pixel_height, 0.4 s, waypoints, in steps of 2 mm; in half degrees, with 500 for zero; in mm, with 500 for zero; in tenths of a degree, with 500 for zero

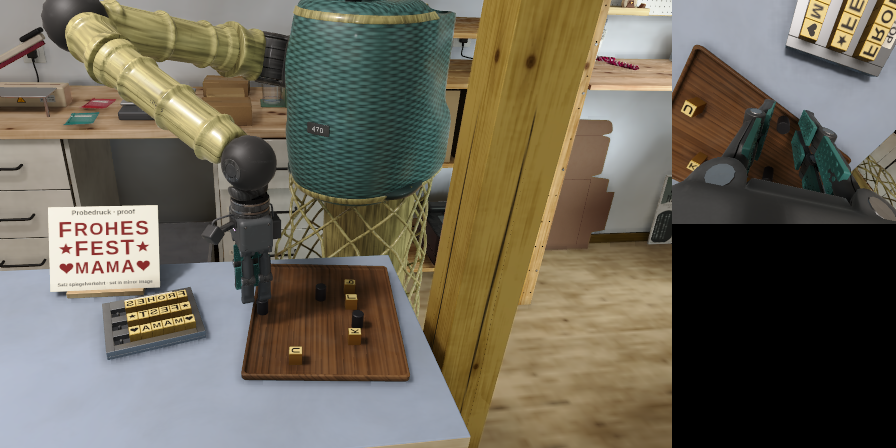R -124 544 784, 0 100 0, -40 0 92, 34. Base. Camera 1460, 2 47 88, 100 -4 0

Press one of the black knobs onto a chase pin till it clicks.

R252286455501500499500 B500500500
